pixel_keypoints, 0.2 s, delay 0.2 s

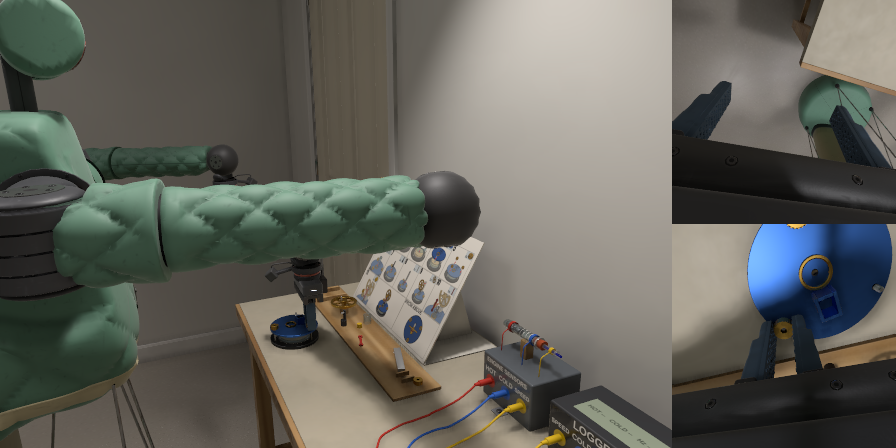R -63 241 1270, 5 96 26, -28 -24 93, 18. L -309 21 1518, 5 96 26, 40 22 -89, 100. Base. Camera 615, -5 -96 -26

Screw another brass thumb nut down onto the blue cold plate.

R470577500471648507476644492 L390449500 B500500500
